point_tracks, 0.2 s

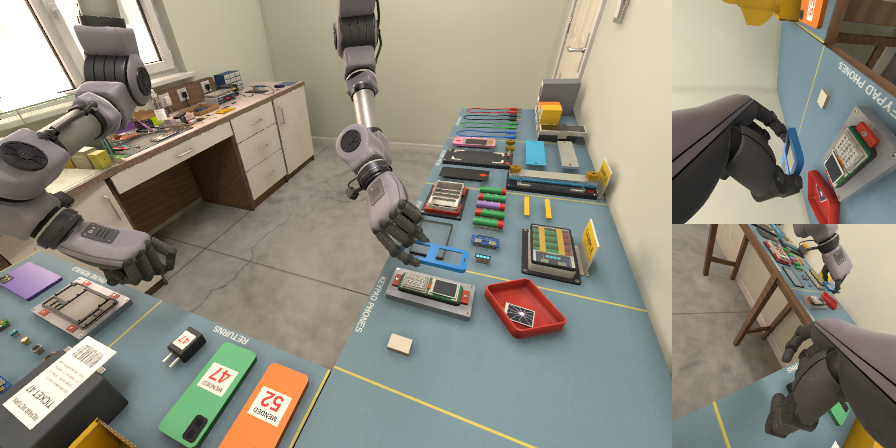R -334 99 552, 11 81 57, 98 -18 8, 25, tips 16 19 109, 23 74 110, 5 43 74, -11 40 66, -27 38 59. L 142 42 532, 75 67 4, 38 -47 79, 27, tips 14 -18 124, 23 -74 126, 5 -45 62, -12 -43 56, -28 -40 51. Base. Camera 464, -10 -81 -57
0: (112.2, 224.0, 0.483)
1: (134.0, 281.3, 0.550)
2: (160.1, 276.3, 0.554)
3: (0.016, 0.019, 0.109)
4: (0.023, 0.074, 0.110)
5: (0.005, 0.043, 0.074)
6: (-0.011, 0.040, 0.066)
7: (-0.027, 0.038, 0.059)
10: (366.0, 200.5, 0.527)
11: (420.1, 240.1, 0.550)
12: (415.5, 254.9, 0.513)
13: (0.014, -0.018, 0.124)
14: (0.023, -0.074, 0.126)
15: (0.005, -0.045, 0.062)
16: (-0.012, -0.043, 0.056)
17: (-0.028, -0.040, 0.051)
base: (0.000, 0.000, 0.000)

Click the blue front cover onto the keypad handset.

0: (112.2, 224.0, 0.483)
1: (133.9, 281.3, 0.550)
2: (160.1, 276.4, 0.554)
4: (0.023, 0.075, 0.109)
10: (367.2, 212.0, 0.541)
11: (419.2, 252.5, 0.559)
12: (416.2, 262.7, 0.533)
13: (0.019, -0.041, 0.119)
14: (0.021, -0.050, 0.119)
15: (0.005, -0.045, 0.063)
16: (-0.012, -0.042, 0.056)
17: (-0.027, -0.040, 0.051)
base: (0.000, 0.000, -0.001)
